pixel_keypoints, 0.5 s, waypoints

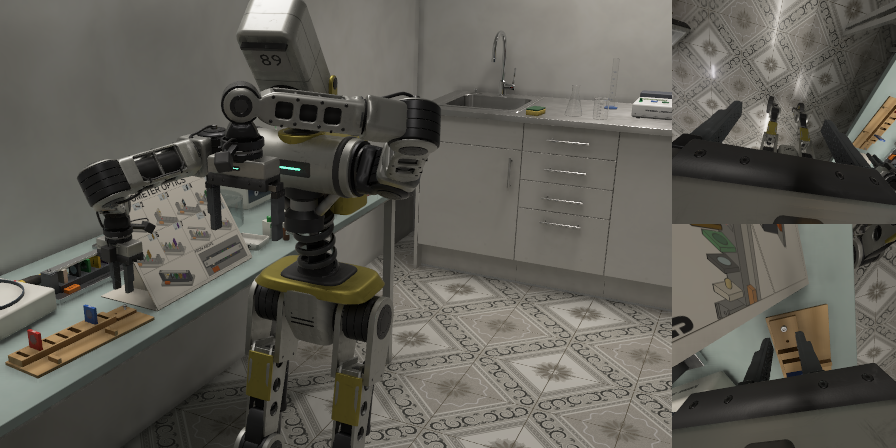R -522 151 1932, 0 95 32, 84 18 -51, 32. L -150 5 1310, 0 95 32, -89 -15 44, 110. Base. Camera 1639, 0 -95 -32

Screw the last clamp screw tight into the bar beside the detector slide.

R286548508 L407399500 B500500500
